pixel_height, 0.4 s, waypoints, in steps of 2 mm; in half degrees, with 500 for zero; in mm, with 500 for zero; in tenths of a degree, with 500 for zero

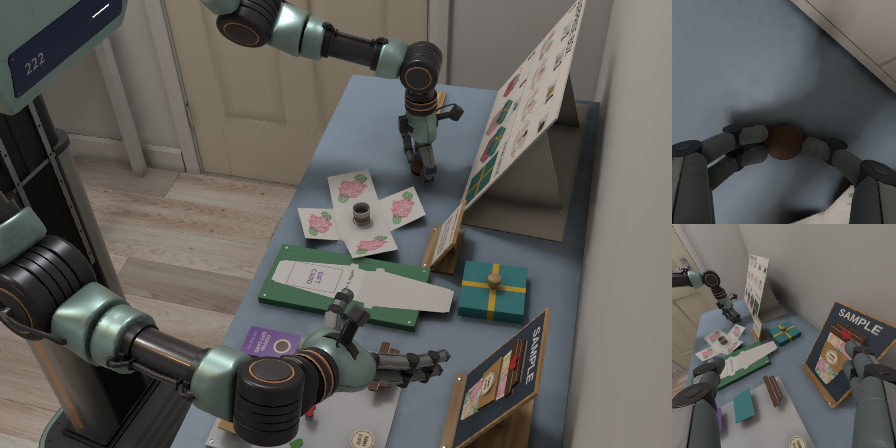R 16 803 634, 55 44 71, 74 13 -66, 126, tips 0 -75 146, 12 74 147, -12 74 147. L 101 1032 1213, 0 100 0, 23 0 -97, 33, tips 0 26 130, 12 -23 130, -12 -24 131. Base. Camera 1795, -4 69 72, 100 6 0

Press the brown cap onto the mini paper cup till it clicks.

R388329496500500500500 L419168381501500501496t500498498i500501500m500502499
